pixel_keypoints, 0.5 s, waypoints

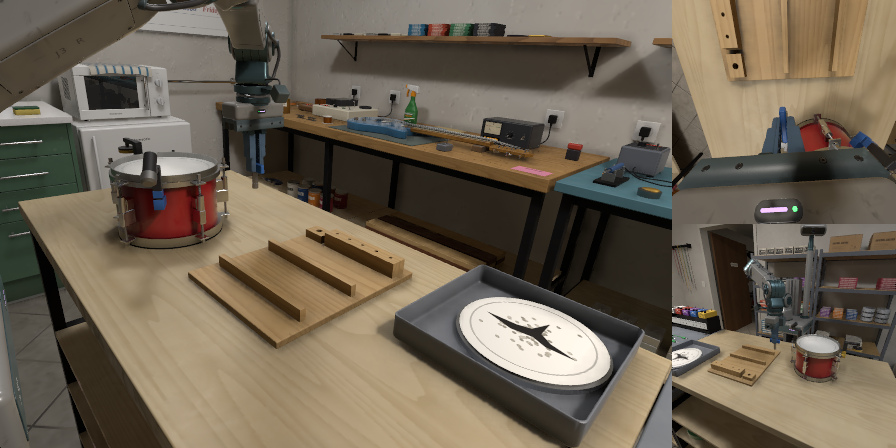R -161 -117 825, -5 93 37, -68 24 -70, 8. Base. Camera 381, 6 -93 -37

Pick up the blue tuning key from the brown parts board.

R358267451367366451357367456 B500500500
